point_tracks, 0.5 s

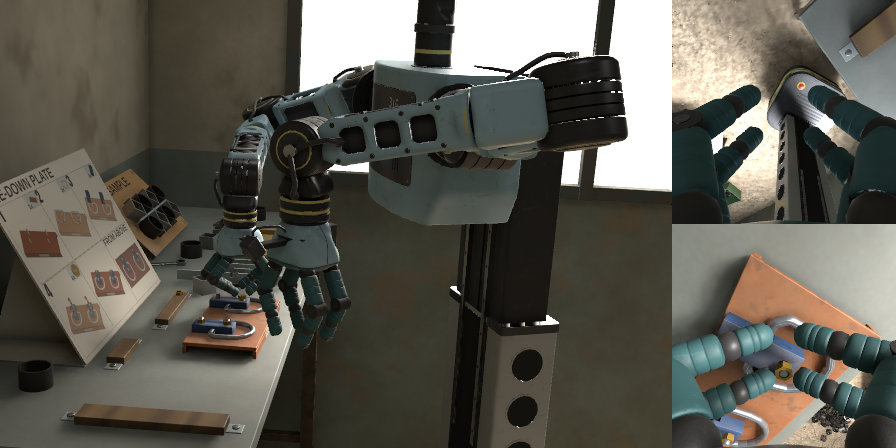R -177 131 1564, -5 97 24, 90 -7 44, 12, tips 19 -14 109, 19 14 109, -19 14 109, -19 -14 109. L -42 125 1048, -4 97 23, -70 -19 69, 33, tips 19 25 131, 19 -25 131, -19 -25 131, -19 25 131. Base. Camera 546, 4 -97 -24
0: (238.8, 231.4, 1.535)
1: (229.2, 296.3, 1.557)
2: (245.8, 294.5, 1.571)
3: (0.019, -0.014, 0.109)
4: (0.019, 0.014, 0.109)
5: (-0.019, 0.014, 0.109)
6: (-0.019, -0.014, 0.109)
10: (303.0, 230.1, 1.020)
11: (285.8, 320.0, 1.066)
12: (315.1, 332.0, 1.030)
13: (0.019, 0.025, 0.131)
14: (0.019, -0.025, 0.131)
15: (-0.019, -0.025, 0.131)
16: (-0.019, 0.025, 0.131)
base: (0.000, 0.000, 0.000)

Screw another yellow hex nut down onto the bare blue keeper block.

0: (240.8, 231.7, 1.537)
1: (234.0, 295.8, 1.563)
2: (245.1, 295.3, 1.568)
3: (0.019, -0.007, 0.109)
4: (0.019, 0.007, 0.109)
5: (-0.019, 0.007, 0.109)
6: (-0.019, -0.008, 0.109)
10: (303.2, 230.1, 1.020)
11: (285.9, 319.9, 1.066)
12: (315.3, 332.0, 1.030)
13: (0.019, 0.024, 0.131)
15: (-0.019, -0.026, 0.131)
